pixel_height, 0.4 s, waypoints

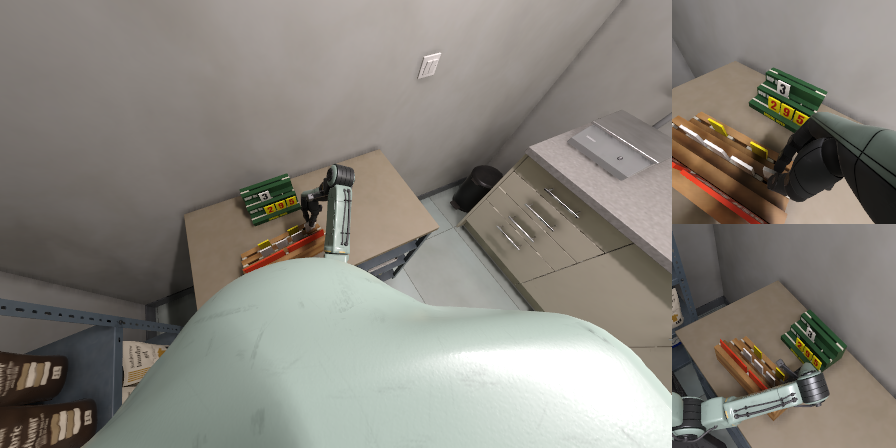R -104 758 447, -14 89 -43, -57 28 77, 0, tips 24 36 150, 27 56 144, 7 43 87, -12 40 81. Camera 889, 0 87 49, 100 0 0

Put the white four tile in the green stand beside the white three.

R299208139503449494500t501503500i500497498m500500500r500500500
